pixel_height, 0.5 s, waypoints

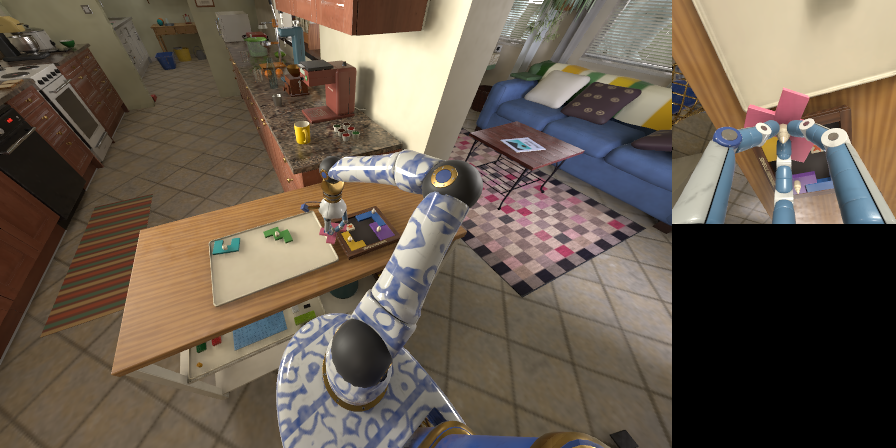R -12 612 536, -1 100 -1, 37 1 93, 12, tips 0 -15 146, 11 6 146, -12 7 146. Base. Camera 713, 0 74 68, 100 0 0

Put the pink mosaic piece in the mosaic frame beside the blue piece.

R363217090501438500488t500507496i490495494m510495495 B500500500
